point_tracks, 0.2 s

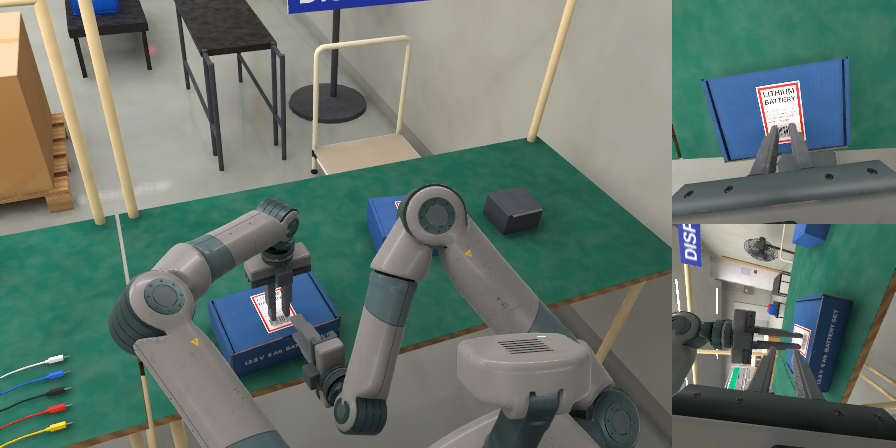R -73 207 1169, -44 -38 82, 7 89 45, 30. L -124 191 1287, -4 77 64, 90 -25 36, 20. Base. Camera 1077, 4 -77 -64
0: (323.5, 362.3, 1.071)
1: (296.8, 317.3, 1.158)
2: (299.3, 337.6, 1.180)
10: (276.9, 271.4, 1.211)
11: (286.5, 307.9, 1.295)
12: (269.4, 313.5, 1.280)
base: (0.000, 0.000, 0.000)

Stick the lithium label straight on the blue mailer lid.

0: (323.4, 362.2, 1.072)
1: (296.7, 317.3, 1.158)
2: (299.2, 337.5, 1.181)
10: (278.9, 280.3, 1.215)
11: (288.5, 316.3, 1.298)
12: (271.5, 322.0, 1.284)
